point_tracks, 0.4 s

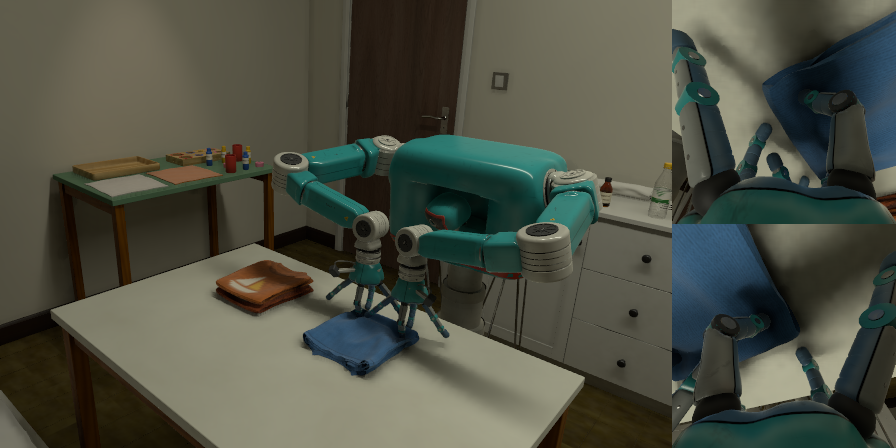R 69 212 1335, -7 97 25, 40 -20 89, 43, tips 0 -28 123, 96 0 109, 0 28 123, -96 0 109. L 163 244 1253, -7 97 24, -40 20 -89, 43, tips 0 28 123, 93 0 111, 0 -29 124, -96 0 109. Base. Camera 655, 3 -94 -33
0: (366.7, 262.4, 1.306)
1: (358.2, 312.7, 1.307)
2: (367.2, 304.0, 1.364)
3: (0.000, -0.028, 0.123)
4: (0.096, 0.000, 0.109)
5: (0.000, 0.028, 0.123)
6: (-0.096, 0.000, 0.109)
10: (410.2, 279.2, 1.224)
11: (401.0, 332.8, 1.224)
12: (408.8, 322.7, 1.281)
13: (0.000, 0.028, 0.123)
14: (0.093, 0.000, 0.111)
15: (0.000, -0.029, 0.124)
16: (-0.096, 0.000, 0.109)
base: (0.000, 0.000, 0.000)

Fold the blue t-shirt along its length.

0: (366.6, 263.6, 1.306)
1: (358.5, 313.6, 1.309)
2: (366.9, 305.3, 1.363)
3: (0.000, -0.025, 0.124)
4: (0.095, 0.000, 0.109)
5: (0.000, 0.023, 0.123)
6: (-0.096, 0.000, 0.108)
10: (409.9, 280.5, 1.224)
11: (401.0, 333.9, 1.226)
12: (408.4, 324.1, 1.280)
13: (0.000, 0.027, 0.124)
14: (0.096, 0.000, 0.108)
15: (0.000, -0.024, 0.123)
